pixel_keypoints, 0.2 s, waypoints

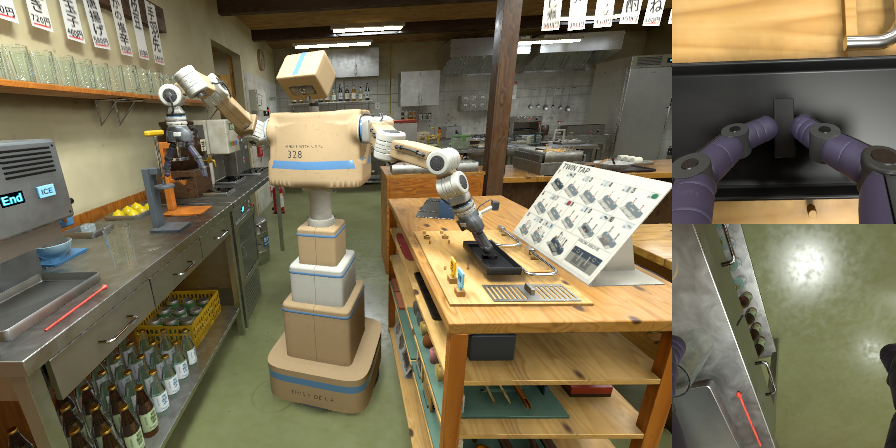R -492 -167 1116, 4 95 30, 96 5 -29, 126, tips 0 -74 146, 0 74 147. L 445 85 995, 53 81 23, -4 30 -95, 8, tips 0 13 145, 0 -12 146. Base. Camera 1296, -4 -95 -30

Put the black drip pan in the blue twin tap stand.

R343366500t500500500i500500500 L632470512651523514650519505t500480490i500529484
